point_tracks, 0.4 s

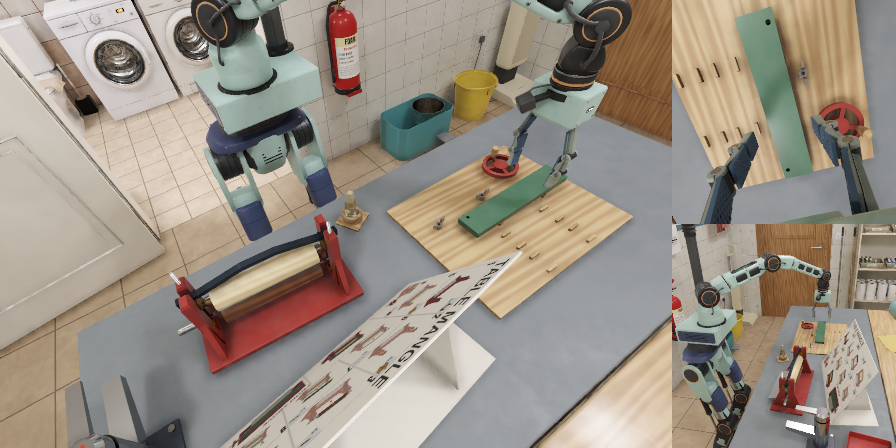R 415 -121 690, 10 65 75, -53 -60 60, 78. Base. Camera 1407, -11 -65 -75
0: (555.0, 114.1, 0.600)
1: (553.7, 177.7, 0.660)
2: (512.5, 154.4, 0.719)
base: (0.000, 0.000, 0.000)

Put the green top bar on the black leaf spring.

0: (553.5, 120.6, 0.611)
1: (553.1, 182.4, 0.671)
2: (512.5, 159.3, 0.731)
